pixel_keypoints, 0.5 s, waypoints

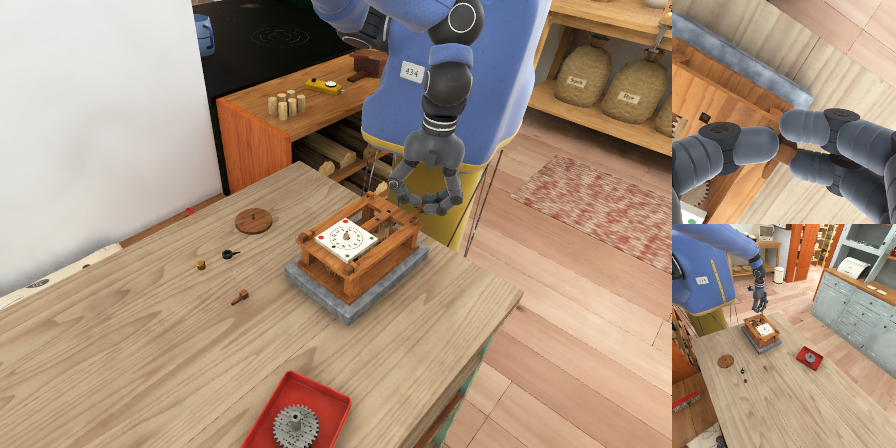R 178 -37 893, -4 76 65, 96 20 -18, 3, tips 0 -15 159, 15 6 158, -15 15 161. Base. Camera 687, 4 -76 -65

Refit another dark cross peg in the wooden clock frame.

R601402533586472530594475531t500506497i500501501m500492496 B500500500
